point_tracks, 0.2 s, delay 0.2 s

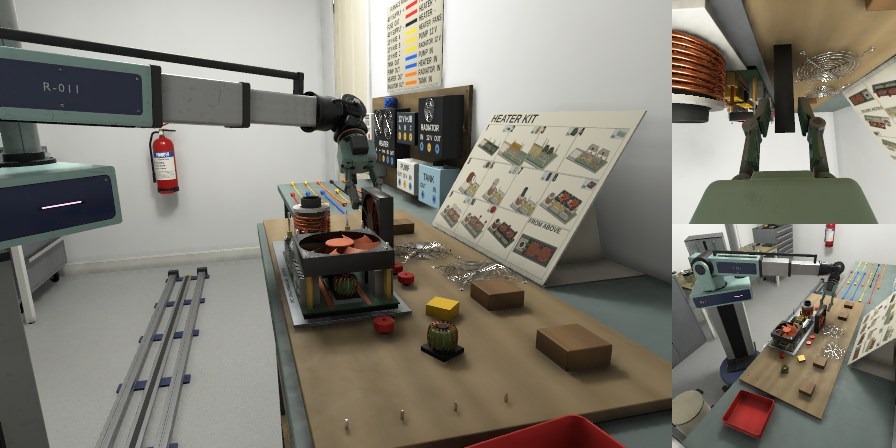R 61 -49 893, 17 85 -50, 98 -8 19, 36. Base. Camera 276, -3 -97 -24
0: (354.4, 151.6, 0.954)
1: (352.2, 199.4, 0.888)
2: (379.5, 197.4, 0.899)
base: (0.000, 0.000, 0.000)

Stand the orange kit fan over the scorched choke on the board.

0: (352.0, 141.0, 0.967)
1: (350.1, 187.6, 0.902)
2: (376.9, 185.5, 0.912)
